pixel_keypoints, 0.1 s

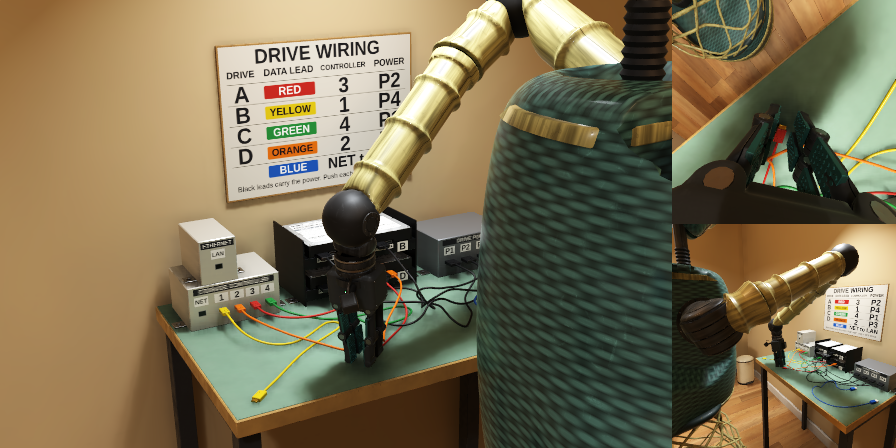R 45 201 1307, 10 91 41, -88 -11 45, 21. Base. Camera 619, -3 -95 -30

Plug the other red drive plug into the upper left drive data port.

R520590501538690501515683501 B500500500
